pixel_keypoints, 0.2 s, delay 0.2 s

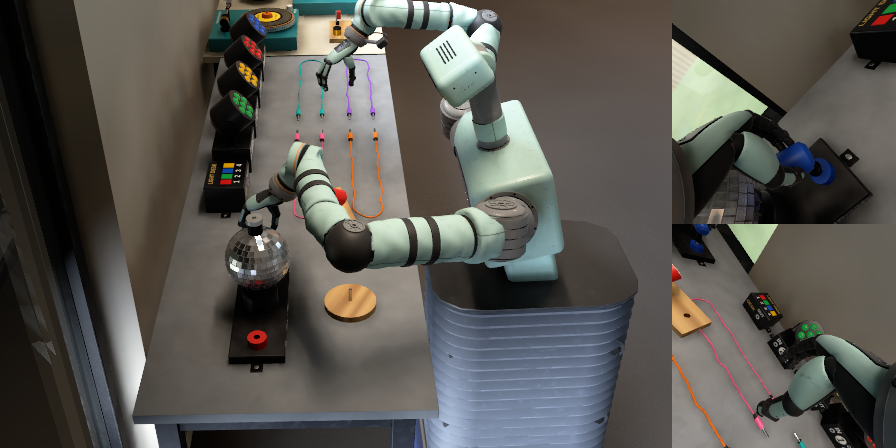R 5 -359 2137, 2 82 57, -96 17 -22, 56, tips 13 5 105, 20 74 105, 5 74 105. L -161 13 1782, 0 81 59, 100 -1 1, 29, tips 12 -16 105, 20 -56 105, 6 -59 105. Base. Camera 1149, -1 -82 -57

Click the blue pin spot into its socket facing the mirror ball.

R500225500516287500486293500t499500500i500500500m500501500 L422440501433510501416509501t502476493i499512496m499512496 B500500500
